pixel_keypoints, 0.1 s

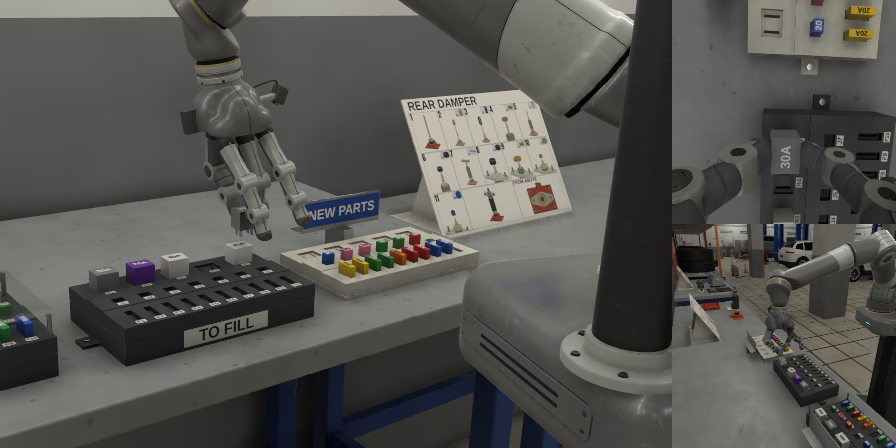R -129 -25 1215, 13 93 35, 61 20 -77, 16, tips 0 -20 175, 30 98 175, 0 20 178, -30 94 176. Camera 1317, 4 -96 -29

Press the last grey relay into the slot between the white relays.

R369353478381478474389483483t500534482i500500500m500448466r500500500
